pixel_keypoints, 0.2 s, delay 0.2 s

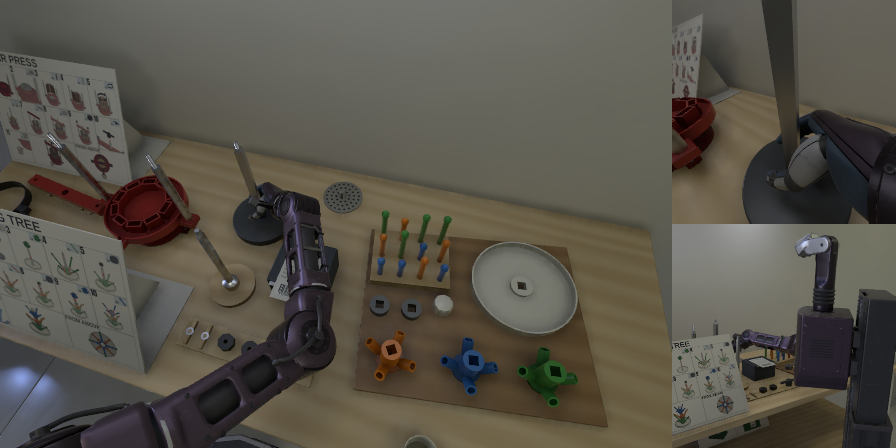R -197 -38 872, -68 41 61, 1 -82 57, 36, tips 12 15 104, 21 64 106, 5 64 105, -8 33 53, -18 33 48. Base. Camera 747, -5 -56 -83

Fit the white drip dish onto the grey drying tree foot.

R479431461444485465448450472t501493500i499507500m501507500r500500503l501500503 B500500500
